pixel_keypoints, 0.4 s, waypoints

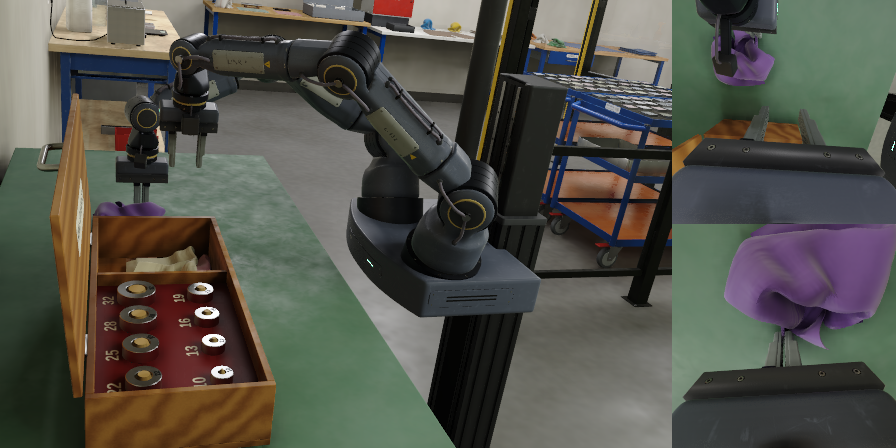R -443 -32 1575, -12 92 37, -95 0 -32, 3. L -306 -130 1409, -17 84 51, 95 1 31, 43. Base. Camera 616, 12 -92 -37

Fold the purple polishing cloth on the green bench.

R307403500312479501298479499 L354322500 B500500500
